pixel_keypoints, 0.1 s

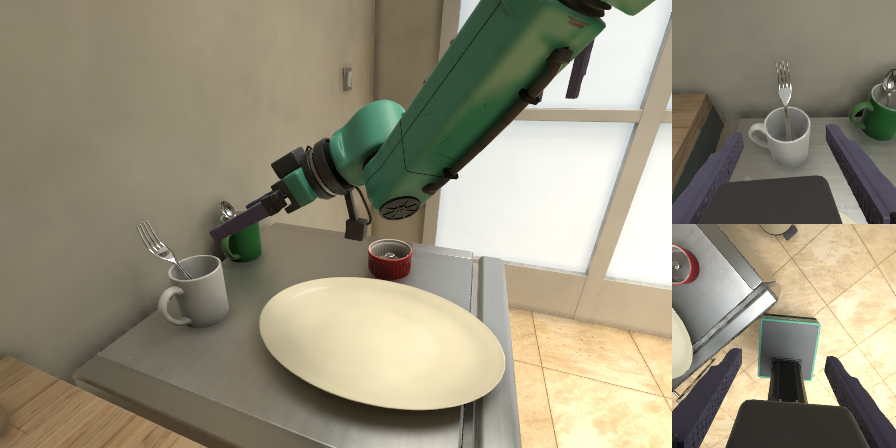R 377 -226 575, 3 91 41, 92 -19 34, 80. L -136 -7 469, -82 37 44, 29 -41 87, 80. Camera 375, -3 -91 -42

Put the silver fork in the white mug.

R735181500696306500736301500 L475427485425465488387506486
